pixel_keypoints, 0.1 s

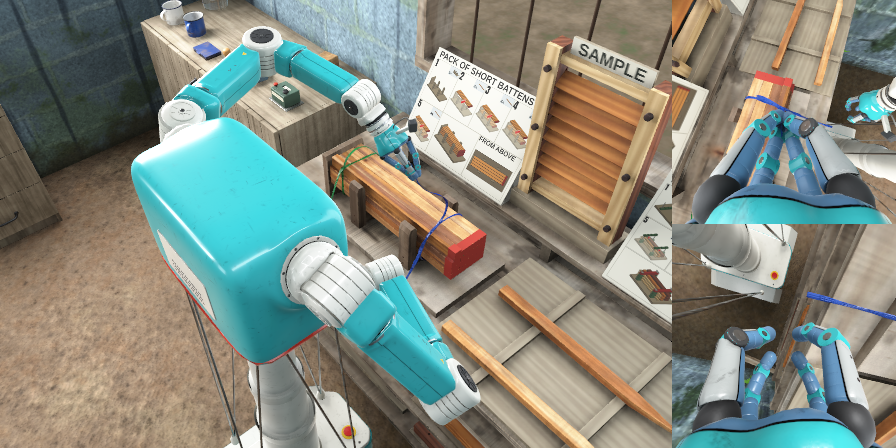R 102 242 1464, -1 63 77, 98 -13 11, 30, tips 0 -22 123, 21 0 123, 0 22 123, -22 0 123. L 182 -120 1429, 59 77 25, -1 31 -95, 0, tips 0 5 125, 7 0 127, 0 -5 127, -6 0 128. Base. Camera 2093, -6 -70 -71

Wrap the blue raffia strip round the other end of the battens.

R554603472538647473560638478i500500501m500500500r500500500 L532381515563439510563436510t500481488i472500482m500529483r531500482
